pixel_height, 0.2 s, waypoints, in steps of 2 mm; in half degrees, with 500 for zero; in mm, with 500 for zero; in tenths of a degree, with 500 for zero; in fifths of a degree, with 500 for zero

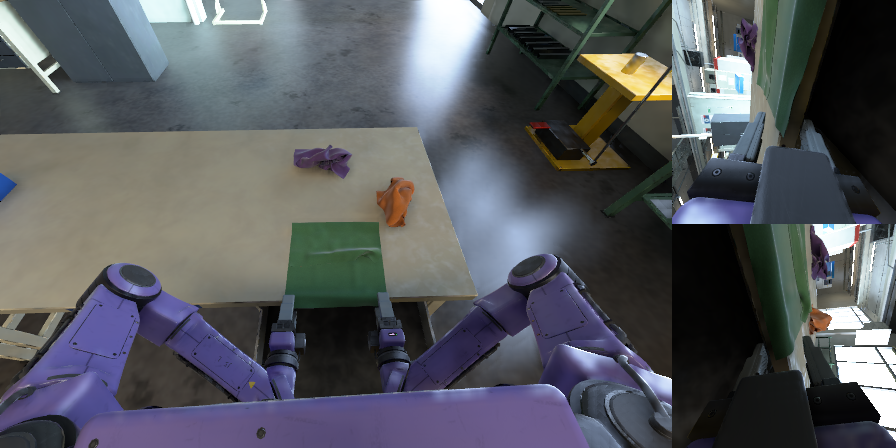R 117 654 213, -3 31 95, -1 -95 31, 52. L -117 653 207, -2 31 95, 0 95 -31, 52. Base. Head -3 54. Camera 1476, 0 81 58, 100 0 0

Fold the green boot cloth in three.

R381304411500500500460 L289307412500500500460 B500500500
